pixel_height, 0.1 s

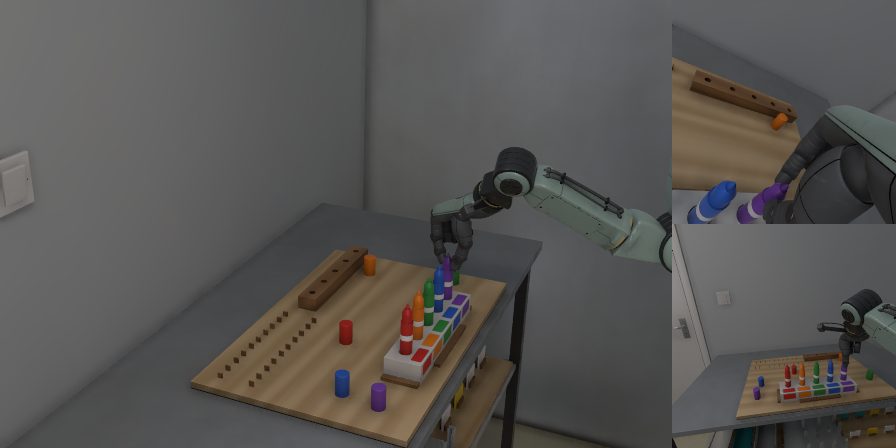R 228 760 1609, -2 100 6, -58 -7 81, 7, tips 21 37 148, 21 73 150, 8 54 75, -14 51 68. Base. Camera 899, 0 39 92, 100 0 0

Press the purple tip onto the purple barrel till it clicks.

R448258140500500500502t500498500i500502500m500499501r500499501 B500500500
